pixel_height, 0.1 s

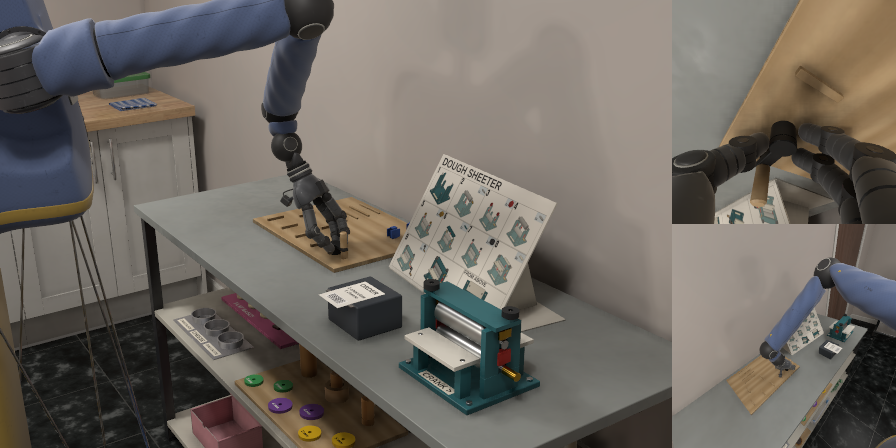R -29 770 1990, 41 89 -21, 49 -2 87, 27, tips 0 -27 177, 15 25 179, -15 20 178. Base. Camera 812, -1 34 94, 100 3 0

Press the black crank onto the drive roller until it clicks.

R332242039499500500497t500501500i500495500m500500500
